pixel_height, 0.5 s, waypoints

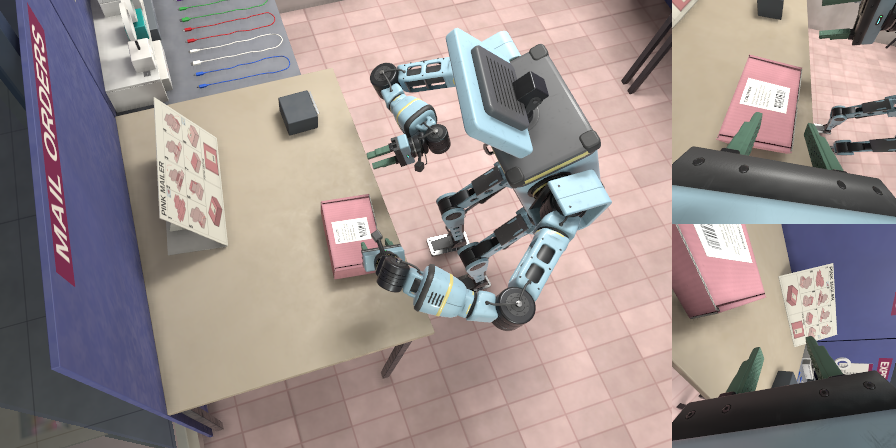R 159 1502 922, -92 34 -17, -33 -94 -6, 60. L 155 1489 630, -13 70 70, 98 0 18, 60. Base. Camera 1682, 2 91 42, 100 -3 0

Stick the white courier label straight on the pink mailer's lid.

done
